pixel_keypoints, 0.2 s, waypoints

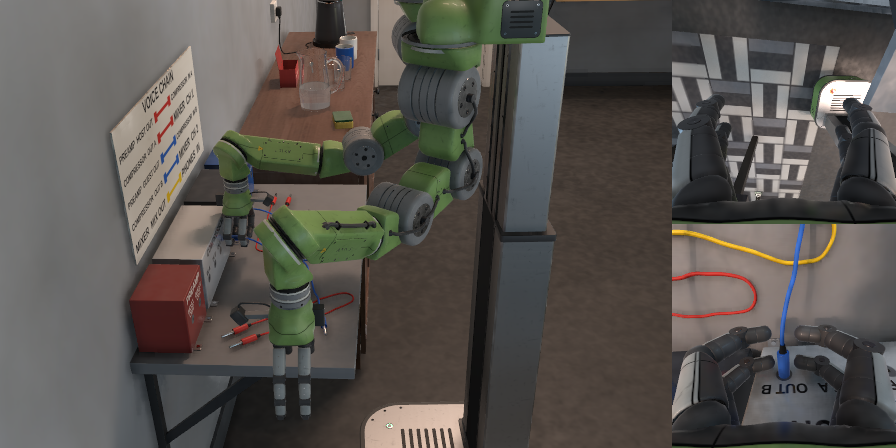R -241 45 1813, 1 87 49, -10 48 -87, 22, tips 19 -20 130, 18 18 130, -18 18 130, -18 -19 130. L -63 240 1123, 3 88 48, 1 -48 88, 126, tips 18 74 147, 18 -74 147, -18 -74 147, -18 74 147. Base. Camera 962, -3 -87 -48

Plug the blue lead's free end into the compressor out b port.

R401462500406517502403532498t500499500i500503501m500503501r500498500 L455634500
